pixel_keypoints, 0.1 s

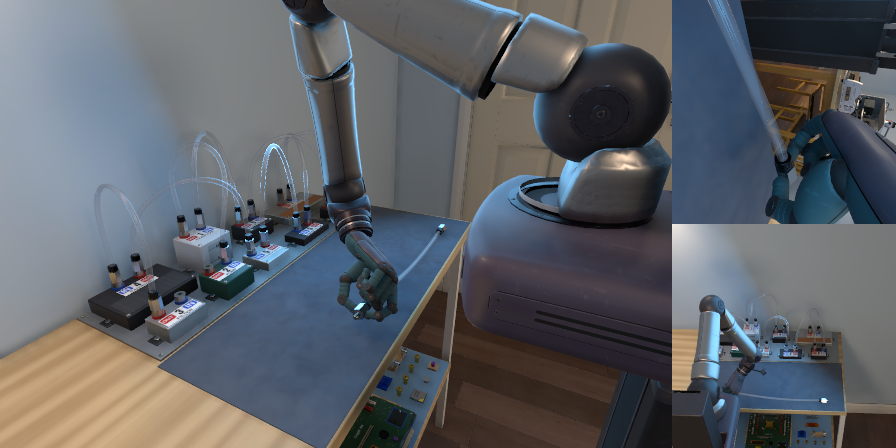R 36 152 656, -40 87 -30, 88 28 -38, 6, tips 18 32 106, 18 61 107, 7 45 63, -10 42 56, -22 42 51. Base. Camera 451, -3 -91 -40

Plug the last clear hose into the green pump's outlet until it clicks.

R537545410503651403515657409t500509494i502490495m500500500r500502499l501499500 B500500500
